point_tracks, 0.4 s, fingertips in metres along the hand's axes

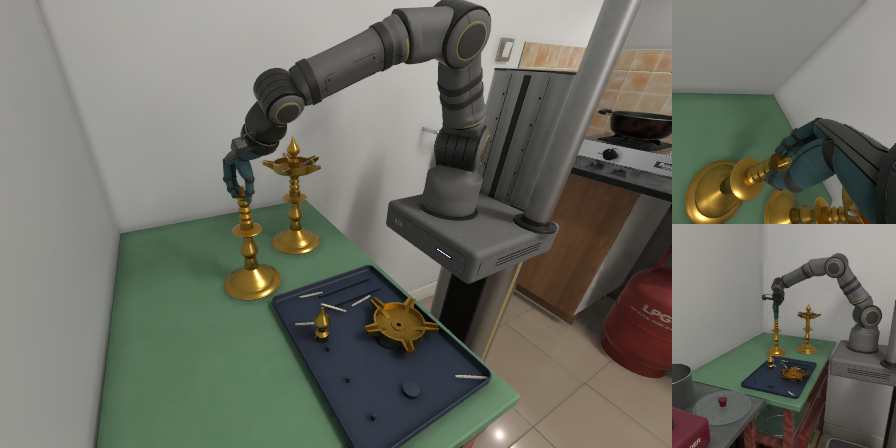R -186 -59 603, -4 88 48, -79 -32 52, 24, tips 12 23 105, 18 58 106, 3 60 106. Base. Camera 467, 4 -88 -48
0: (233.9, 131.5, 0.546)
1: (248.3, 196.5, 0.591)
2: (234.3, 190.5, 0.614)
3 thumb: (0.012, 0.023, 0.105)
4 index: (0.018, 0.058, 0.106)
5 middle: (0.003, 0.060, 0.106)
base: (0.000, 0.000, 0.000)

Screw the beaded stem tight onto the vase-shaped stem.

0: (233.4, 131.3, 0.546)
1: (244.7, 194.9, 0.597)
2: (236.7, 191.3, 0.610)
3 thumb: (0.016, 0.055, 0.090)
4 index: (0.017, 0.036, 0.097)
5 middle: (0.004, 0.046, 0.101)
